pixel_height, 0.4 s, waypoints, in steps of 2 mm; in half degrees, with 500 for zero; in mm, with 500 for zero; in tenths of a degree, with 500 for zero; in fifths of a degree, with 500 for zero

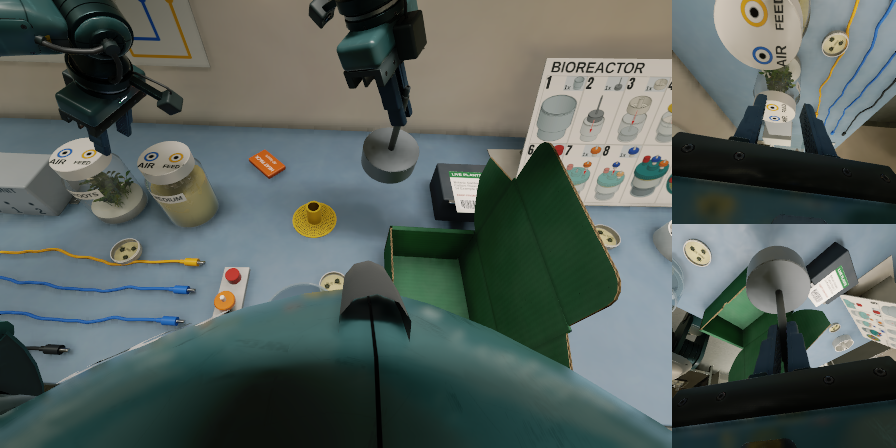R 87 250 365, 37 93 -6, 48 -13 87, 9. L -367 331 413, -46 88 13, -29 0 -96, 40. Base. Head 5 54. Camera 1413, 0 81 58, 100 0 0

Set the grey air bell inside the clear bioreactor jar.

R307189546482500498492 L112136541 B500500500 E500500
